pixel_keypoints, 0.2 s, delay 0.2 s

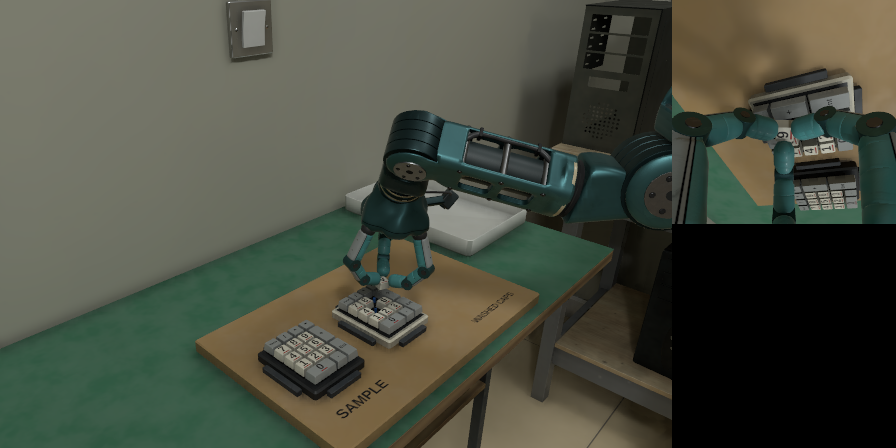R 67 83 819, -11 88 46, -1 46 -89, 14, tips 0 -15 137, 14 8 137, -14 8 137. Base. Camera 1350, 0 -91 -43

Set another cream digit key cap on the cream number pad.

R541481504536589491540599507t500509494i488493491m512493491
